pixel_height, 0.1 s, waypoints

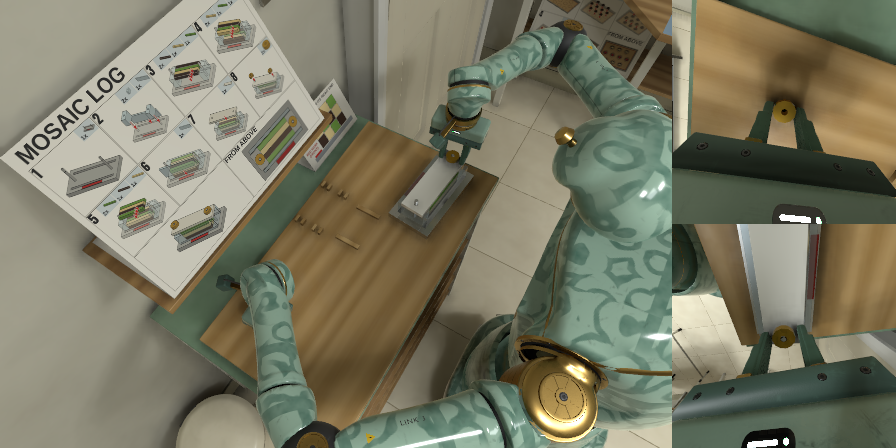R 199 865 649, 0 100 1, -89 0 46, 37. L -207 934 316, -18 98 10, 50 0 87, 30. Base. Camera 972, -6 87 49, 100 7 0

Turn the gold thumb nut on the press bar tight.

R452154107500500500501 L269312037500500500490 B500500500
